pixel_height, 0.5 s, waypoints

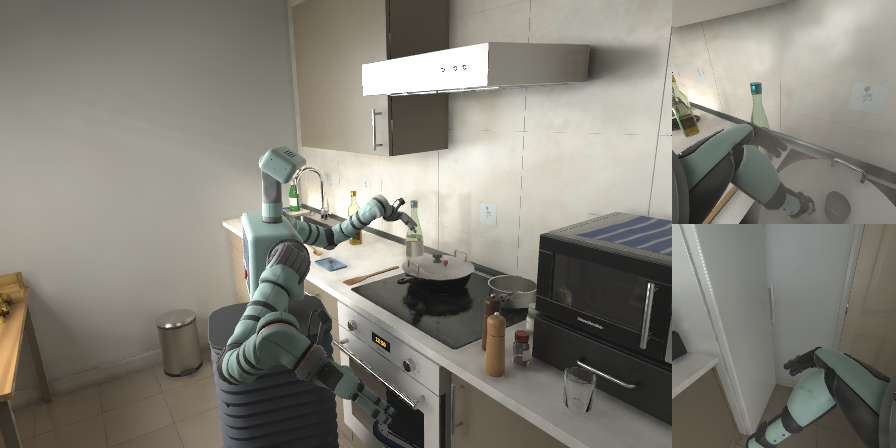R 40 511 703, 64 70 33, 45 1 -89, 81, tips 13 -10 103, 18 88 104, 3 90 105. L 289 506 1774, 70 70 -12, -17 0 -99, 62, tips 13 -2 105, 18 -77 105, 4 -76 105. Base. Camera 741, -1 26 97, 100 5 0

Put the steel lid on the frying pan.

R373397230t500500501i500501500m500500500 L405217273500500500500t500501500i500500500m500500500 B500500500
